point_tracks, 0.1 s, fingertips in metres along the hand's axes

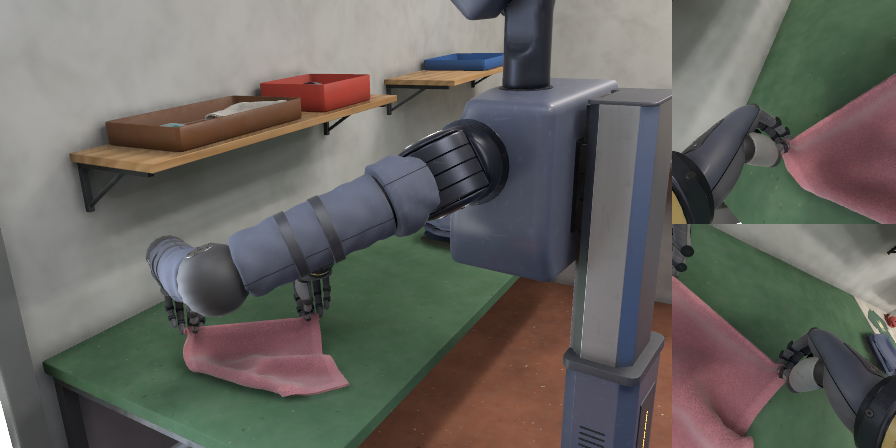R -59 185 1290, 6 95 31, -27 -29 92, 0, tips 15 46 121, 22 59 126, 3 57 126, -13 50 122, -28 52 109. L -278 207 1267, 5 95 31, 12 31 -94, 0, tips 14 -49 120, 23 -56 125, 4 -57 125, -12 -50 122, -27 -52 110. Base. Camera 647, -5 -95 -32
0: (301.6, 259.2, 1.252)
1: (307.2, 316.4, 1.280)
2: (304.9, 312.3, 1.299)
3 thumb: (0.015, 0.046, 0.121)
4 index: (0.022, 0.059, 0.126)
5 middle: (0.003, 0.057, 0.126)
6 ring: (-0.013, 0.050, 0.122)
7 little: (-0.028, 0.052, 0.109)
10: (187.4, 271.4, 1.229)
11: (194.6, 329.6, 1.257)
12: (195.5, 325.0, 1.276)
13 thumb: (0.014, -0.049, 0.120)
14 index: (0.023, -0.056, 0.125)
15 middle: (0.004, -0.057, 0.125)
16 ring: (-0.012, -0.050, 0.122)
17 little: (-0.027, -0.052, 0.110)
base: (0.000, 0.000, 0.000)

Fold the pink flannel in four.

0: (305.9, 248.0, 1.252)
1: (311.7, 305.4, 1.281)
2: (308.8, 301.5, 1.299)
3 thumb: (0.021, 0.079, 0.101)
4 index: (0.019, 0.030, 0.112)
5 middle: (0.005, 0.043, 0.119)
10: (190.8, 261.4, 1.220)
11: (198.3, 320.2, 1.248)
12: (198.7, 315.7, 1.267)
13 thumb: (0.021, -0.079, 0.101)
14 index: (0.019, -0.033, 0.114)
15 middle: (0.005, -0.043, 0.119)
